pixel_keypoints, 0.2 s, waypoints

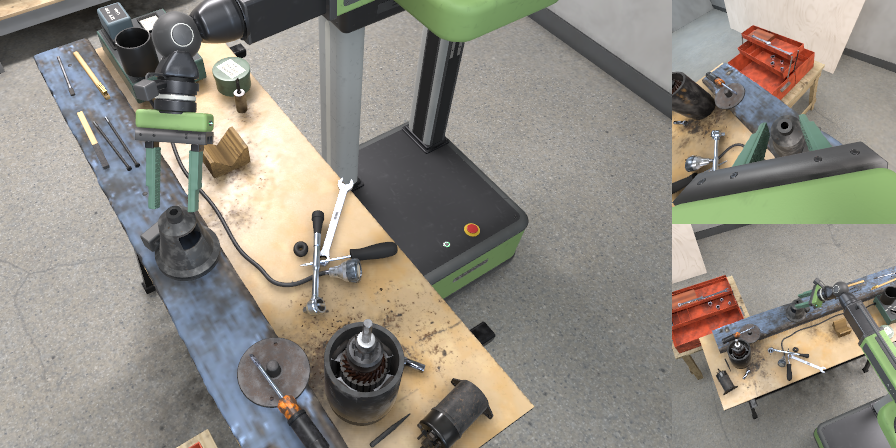R -260 -35 942, -7 98 18, -100 -8 5, 52. Camera 916, 0 -59 -81

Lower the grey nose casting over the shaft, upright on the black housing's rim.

R336366495357480502318477501
